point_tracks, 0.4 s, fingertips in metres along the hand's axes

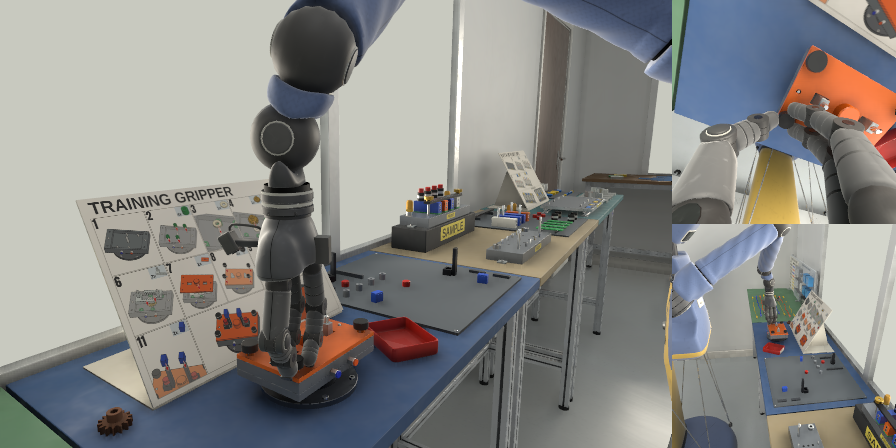R -53 161 564, 1 98 21, 26 -21 94, 10, tips 0 -18 176, 15 14 177, -15 16 178. Base. Camera 342, -1 -98 -19
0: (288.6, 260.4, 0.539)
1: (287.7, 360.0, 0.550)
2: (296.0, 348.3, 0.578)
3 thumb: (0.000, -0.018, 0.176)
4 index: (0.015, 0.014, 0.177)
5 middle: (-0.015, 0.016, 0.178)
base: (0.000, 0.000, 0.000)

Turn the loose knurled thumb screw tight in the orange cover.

0: (285.7, 259.9, 0.542)
1: (283.3, 355.6, 0.561)
2: (298.4, 351.6, 0.570)
3 thumb: (0.000, -0.004, 0.170)
4 index: (0.015, 0.005, 0.174)
5 middle: (-0.015, 0.004, 0.173)
